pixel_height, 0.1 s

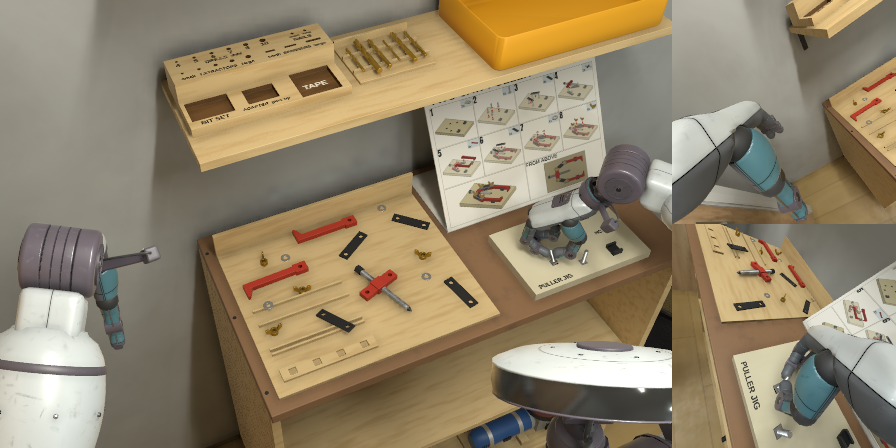R 412 1160 1023, 13 99 -5, -90 14 42, 0, tips 24 44 133, 28 68 136, 9 54 81. L -358 878 694, 0 100 0, 40 0 -92, 119, tips 22 14 152, 30 -130 154, 6 -130 154. Base. Camera 1195, -1 72 69, 100 2 0

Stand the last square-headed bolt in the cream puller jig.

R551255033507500517500t501504499i501497498m500500500 L105300317 B500500500
